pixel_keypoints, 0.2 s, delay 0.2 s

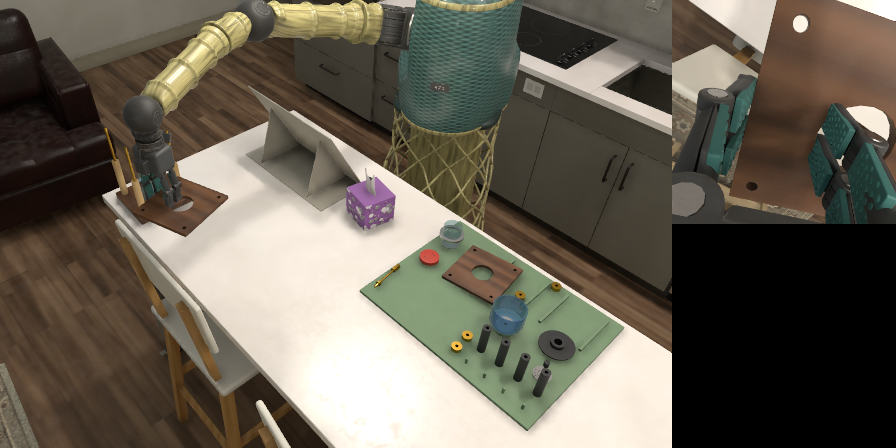R -436 -75 1472, 0 74 67, 87 33 -37, 52. Base. Camera 1250, 1 -74 -67

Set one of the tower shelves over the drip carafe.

R312392498313445497332456499 B500500500
